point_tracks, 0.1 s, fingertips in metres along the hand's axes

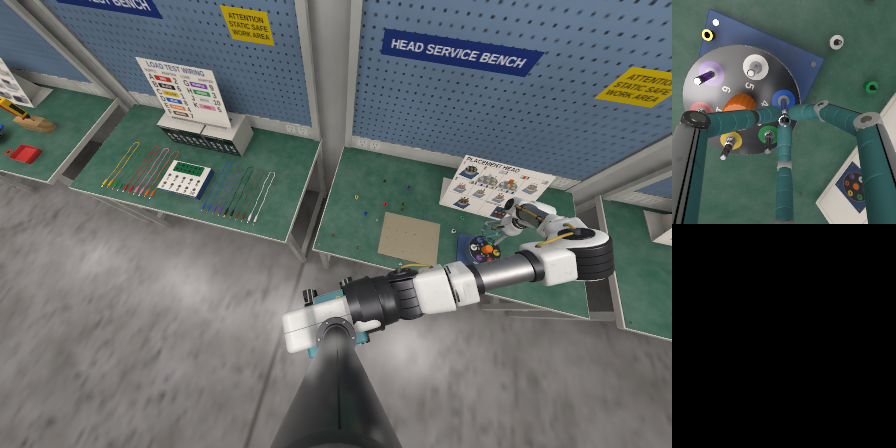R 725 61 1076, 1 33 94, 38 -87 30, 8, tips 0 -10 199, 9 6 199, -9 6 199. Base. Camera 1179, -1 -36 -93
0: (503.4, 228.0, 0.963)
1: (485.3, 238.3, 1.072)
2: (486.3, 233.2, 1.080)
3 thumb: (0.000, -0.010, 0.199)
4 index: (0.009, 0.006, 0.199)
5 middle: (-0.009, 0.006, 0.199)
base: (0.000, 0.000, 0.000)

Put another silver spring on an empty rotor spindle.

0: (502.8, 228.0, 0.966)
1: (485.0, 237.6, 1.076)
2: (485.8, 233.9, 1.082)
3 thumb: (0.000, -0.005, 0.198)
4 index: (0.002, 0.001, 0.196)
5 middle: (-0.001, 0.002, 0.196)
